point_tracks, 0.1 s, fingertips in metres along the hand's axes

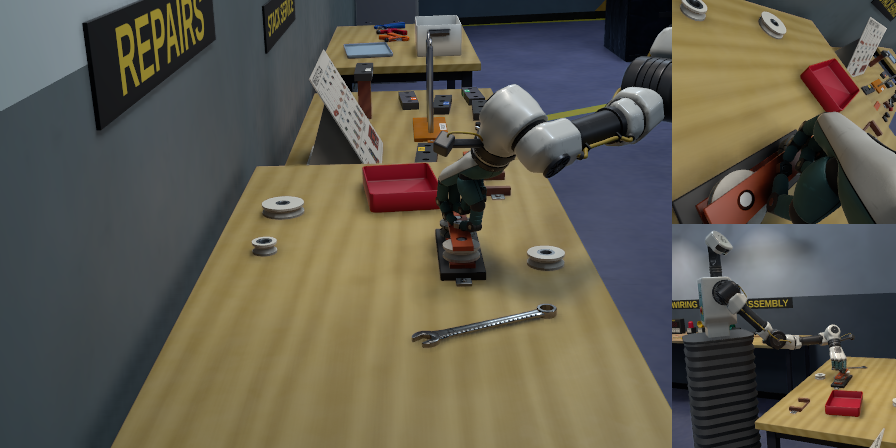R 192 8 1421, 5 94 34, -45 -28 85, 7, tips 18 31 107, 18 62 108, 6 44 74, -10 40 66, -22 39 59. Base. Camera 534, -4 -94 -33
0: (459.2, 153.5, 1.381)
1: (464.1, 230.9, 1.410)
2: (454.3, 226.0, 1.432)
3 thumb: (0.018, 0.031, 0.107)
4 index: (0.018, 0.062, 0.108)
5 middle: (0.006, 0.044, 0.074)
6 ring: (-0.010, 0.040, 0.066)
7 little: (-0.022, 0.039, 0.059)
base: (0.000, 0.000, 0.000)

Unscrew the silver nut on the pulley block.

0: (459.4, 153.5, 1.381)
1: (464.7, 230.6, 1.411)
2: (454.4, 226.1, 1.432)
3 thumb: (0.017, 0.028, 0.107)
4 index: (0.018, 0.057, 0.108)
7 little: (-0.021, 0.039, 0.059)
